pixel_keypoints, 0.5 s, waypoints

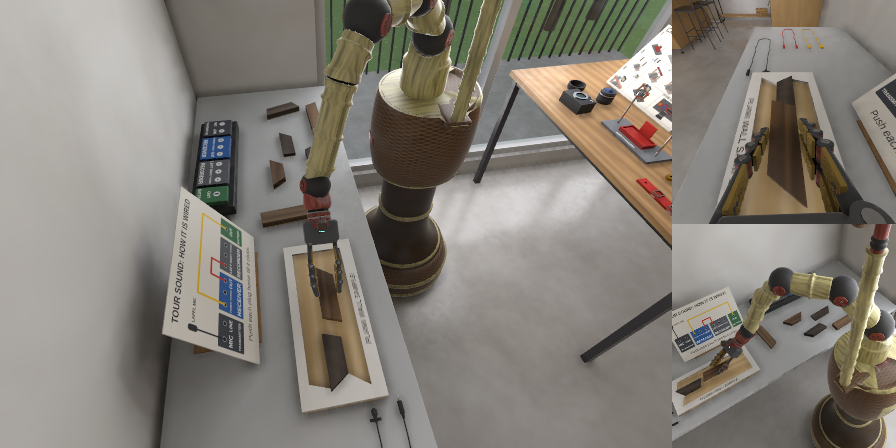R -24 169 989, 12 99 -2, -98 11 -15, 48. Base. Camera 960, 0 -64 -77

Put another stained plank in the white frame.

R484542498499606496478610497
